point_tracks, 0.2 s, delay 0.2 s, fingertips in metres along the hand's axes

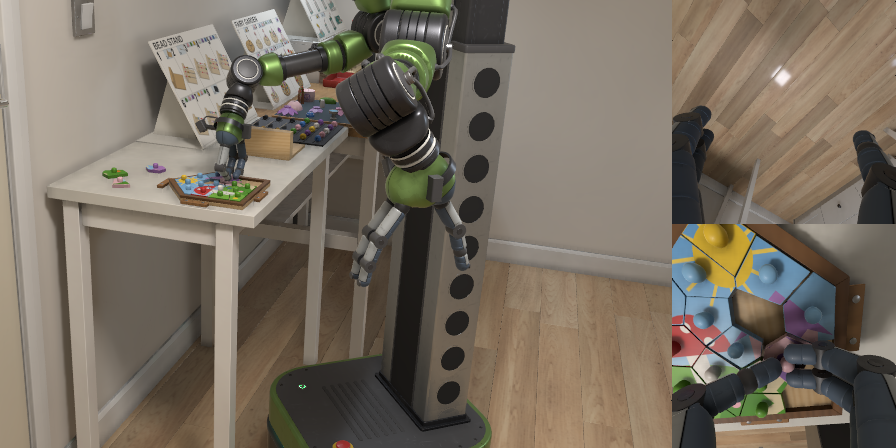R -240 -99 1852, -7 94 34, 27 -31 91, 2, tips 0 -10 129, 12 9 131, -12 8 130. L 100 54 1069, -6 93 35, 92 -8 38, 126, tips 0 75 145, 12 -74 147, -12 -74 147. Base. Camera 589, 6 -93 -35
0: (229.9, 126.7, 1.811)
1: (226.5, 180.2, 1.842)
2: (230.2, 177.6, 1.862)
3 thumb: (0.000, -0.010, 0.129)
4 index: (0.012, 0.009, 0.131)
5 middle: (-0.012, 0.008, 0.130)
10: (420.7, 176.5, 1.027)
11: (460.6, 259.1, 1.097)
12: (360.5, 270.7, 1.042)
13 thumb: (0.000, 0.075, 0.145)
14 index: (0.012, -0.074, 0.147)
15 middle: (-0.012, -0.074, 0.147)
base: (0.000, 0.000, 0.000)

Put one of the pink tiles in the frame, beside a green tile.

0: (229.1, 128.6, 1.812)
1: (225.8, 181.9, 1.844)
2: (229.3, 179.5, 1.862)
3 thumb: (0.000, -0.009, 0.128)
4 index: (0.012, 0.008, 0.130)
10: (420.8, 176.6, 1.027)
11: (460.7, 259.2, 1.097)
12: (360.6, 270.7, 1.042)
